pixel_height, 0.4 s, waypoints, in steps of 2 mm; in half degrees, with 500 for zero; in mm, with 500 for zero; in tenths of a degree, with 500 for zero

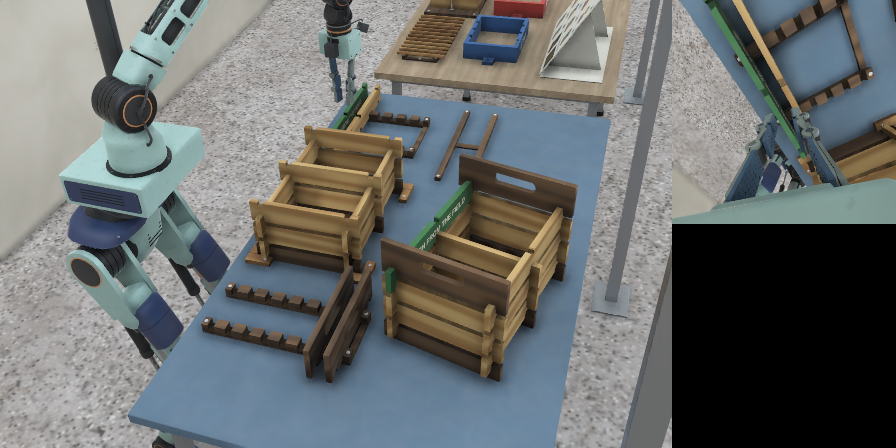R -45 1004 1864, 1 100 -2, 83 -2 -56, 26. Base. Camera 1944, -4 61 79, 100 7 0

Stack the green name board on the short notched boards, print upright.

R347097447500472500500
